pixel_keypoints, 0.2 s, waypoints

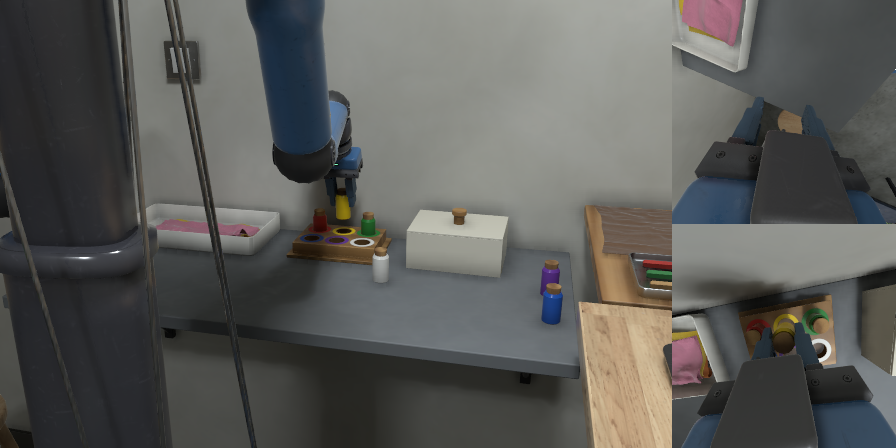R 15 -55 1546, 12 78 62, 96 7 -27, 31. L -511 -55 1429, 7 86 51, -10 51 -85, 56. Base. Camera 1360, -1 -95 -33

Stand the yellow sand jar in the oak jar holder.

R500409505497476504515478506 L234377500 B500499500
